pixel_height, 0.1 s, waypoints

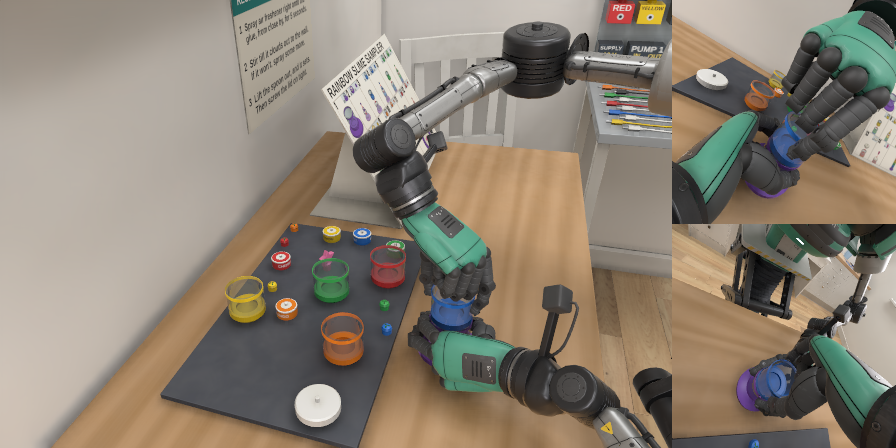R 137 462 549, 0 100 0, 78 0 -63, 33, tips 14 12 124, 15 77 125, 7 43 66, -10 41 58, -21 40 53. L 133 520 562, -2 36 93, 100 -2 3, 39, tips 15 -17 124, 25 -69 125, 6 -73 125, -10 -44 55, -22 -42 51. Base. Camera 558, -2 53 85, 100 4 0

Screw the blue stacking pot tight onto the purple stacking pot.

R453296096500568501485t502519497i502480496m500500498r500500499l500501499 L446321039500500500486t503465490i497517494m499517494r500500500l500500500 B501500500
